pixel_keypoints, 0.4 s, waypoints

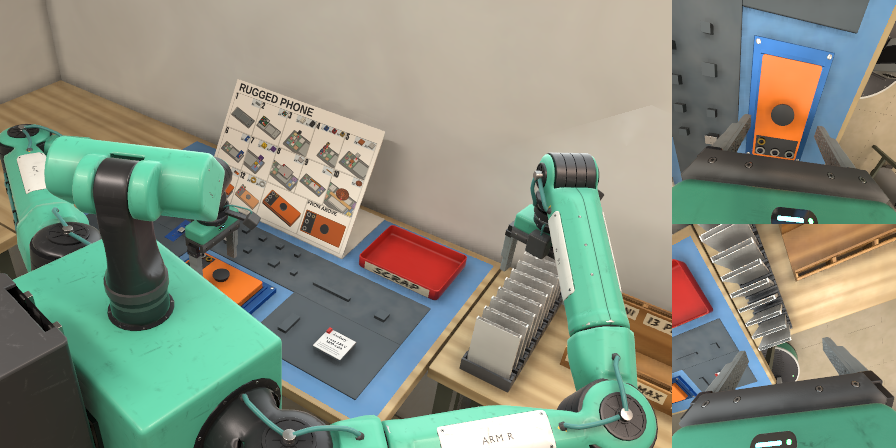R 340 95 1170, -5 80 60, 72 44 -54, 110. L -251 83 1436, -5 80 60, -55 48 -69, 94. Base. Camera 996, 5 -80 -60

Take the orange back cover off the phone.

R715497500 L379506514364596513400553512
